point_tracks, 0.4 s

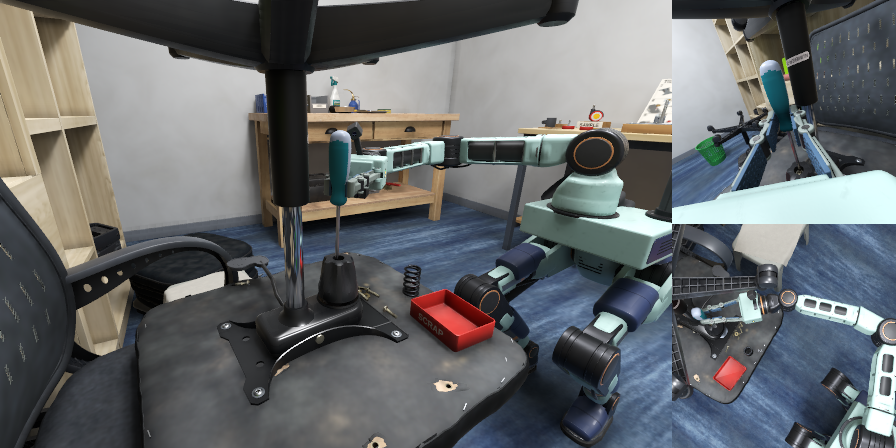R 9 -60 506, -28 30 -91, -96 -12 26, 21. Base. Camera 886, 0 -94 -33
0: (357.1, 172.9, 0.616)
1: (353.3, 186.3, 0.501)
2: (328.2, 184.1, 0.512)
base: (0.000, 0.000, 0.000)

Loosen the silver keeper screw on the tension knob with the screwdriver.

0: (344.1, 172.3, 0.620)
1: (345.0, 186.7, 0.507)
2: (332.4, 186.1, 0.508)
